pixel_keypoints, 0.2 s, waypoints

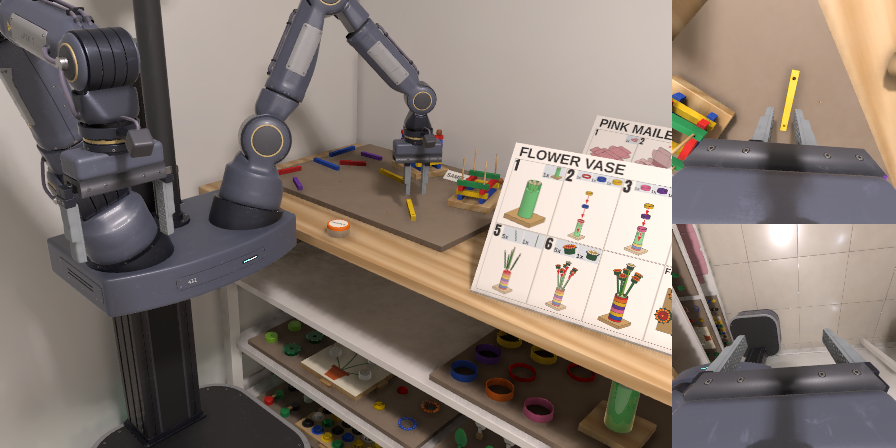R -270 17 817, -1 92 39, -71 27 -65, 110. L 193 -85 1556, 0 92 39, -100 3 -8, 28. Base. Camera 1426, 0 -92 -39

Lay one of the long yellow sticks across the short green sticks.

R277383500334498500240541500 L577386503565457504584456502 B500500500
